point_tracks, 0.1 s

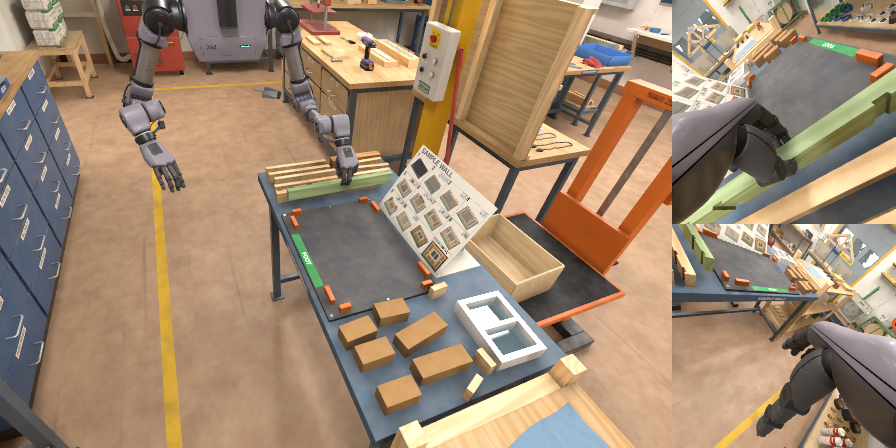R -574 -155 1274, -7 77 64, 79 44 -43, 96, tips 15 -12 123, 26 105 124, 5 106 125, -16 106 122, -40 102 103. L 25 -176 1497, -8 77 63, -37 -61 70, 20, tips 15 -28 124, 22 -63 125, 5 -63 125, -12 -41 58, -27 -38 54. Base. Camera 894, 8 -77 -64
0: (161.1, 147.1, 1.198)
1: (159.3, 171.9, 1.300)
2: (179.1, 184.9, 1.249)
3: (0.015, -0.012, 0.123)
4: (0.026, 0.105, 0.124)
5: (0.005, 0.106, 0.125)
6: (-0.016, 0.106, 0.122)
7: (-0.040, 0.102, 0.103)
10: (343.9, 153.3, 1.421)
11: (339.3, 177.0, 1.511)
12: (343.1, 182.3, 1.483)
13: (0.015, -0.028, 0.124)
14: (0.022, -0.063, 0.125)
15: (0.005, -0.063, 0.125)
16: (-0.012, -0.041, 0.058)
17: (-0.027, -0.038, 0.054)
base: (0.000, 0.000, 0.000)

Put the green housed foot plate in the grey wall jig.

10: (343.1, 143.5, 1.411)
11: (339.2, 168.8, 1.496)
12: (341.6, 172.0, 1.478)
13: (0.017, -0.048, 0.117)
14: (0.021, -0.053, 0.122)
15: (0.005, -0.051, 0.120)
16: (-0.012, -0.042, 0.056)
17: (-0.027, -0.039, 0.053)
